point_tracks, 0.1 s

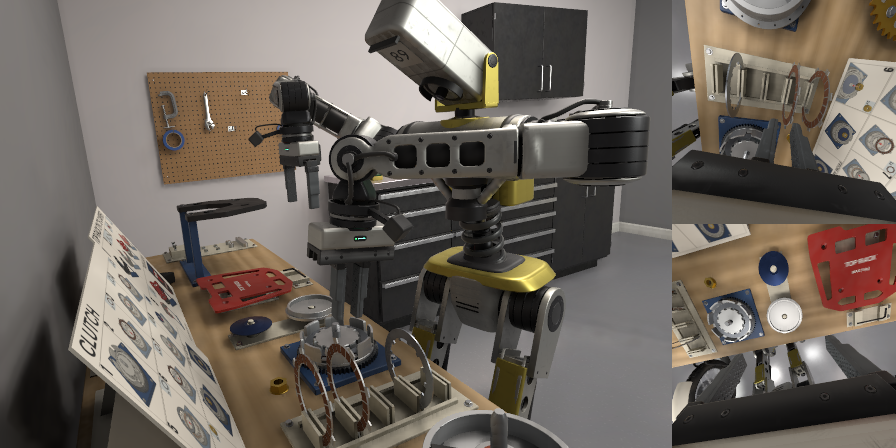R -71 -52 915, 7 98 21, -45 -16 88, 110. L 16 119 604, -5 98 19, -91 3 -42, 18. Base. Camera 416, -7 -97 -22
0: (296.6, 141.0, 0.890)
1: (313.9, 201.9, 0.858)
2: (290.4, 195.3, 0.972)
10: (351.5, 223.7, 0.581)
11: (333.8, 309.3, 0.596)
12: (358.4, 306.1, 0.612)
base: (0.000, 0.000, 0.000)

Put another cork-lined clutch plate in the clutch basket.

10: (338.1, 235.6, 0.559)
11: (329.3, 324.7, 0.577)
12: (354.4, 318.2, 0.593)
